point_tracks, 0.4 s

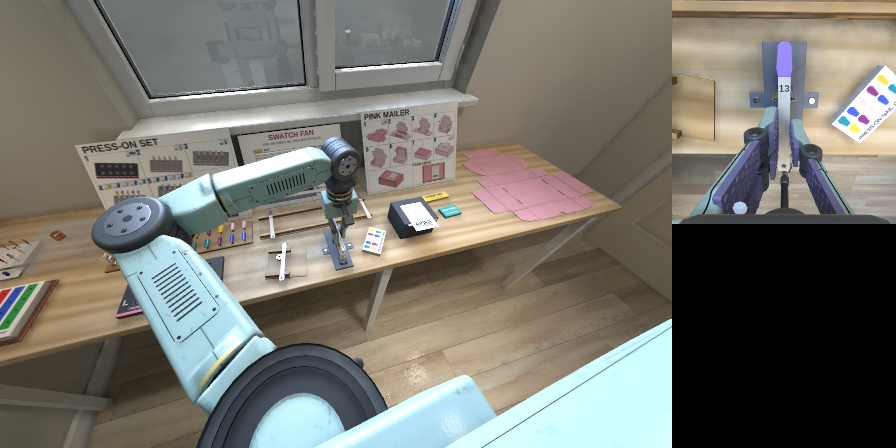R 8 27 653, 0 67 74, 96 -20 18, 10. Base. Camera 589, 0 -67 -74
0: (338.3, 201.5, 0.565)
1: (332.9, 233.3, 0.650)
2: (342.9, 231.2, 0.656)
base: (0.000, 0.000, 0.000)

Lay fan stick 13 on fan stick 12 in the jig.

0: (338.2, 206.1, 0.576)
1: (333.6, 236.5, 0.663)
2: (342.1, 234.7, 0.667)
